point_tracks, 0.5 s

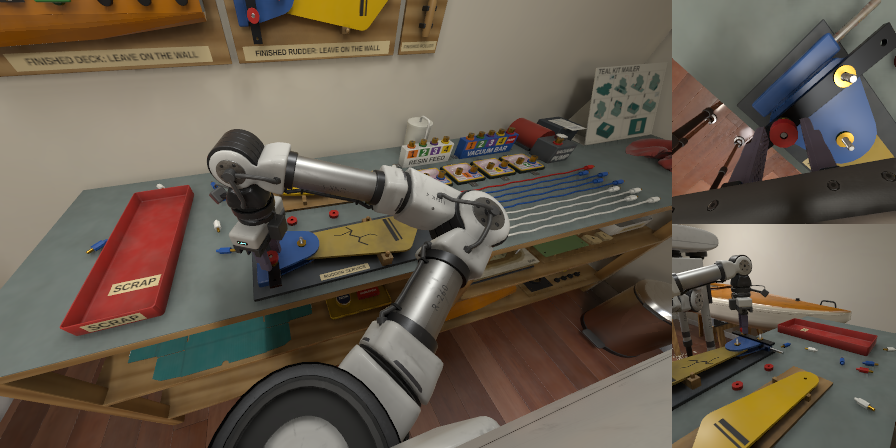R -137 67 480, 0 71 71, 23 -69 69, 38. Base. Camera 474, 0 -71 -71
0: (255.9, 212.8, 0.395)
1: (263.8, 266.2, 0.460)
2: (275.5, 244.6, 0.500)
base: (0.000, 0.000, 0.000)

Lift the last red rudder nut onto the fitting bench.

0: (255.7, 212.8, 0.395)
1: (257.3, 262.5, 0.466)
2: (281.8, 248.0, 0.493)
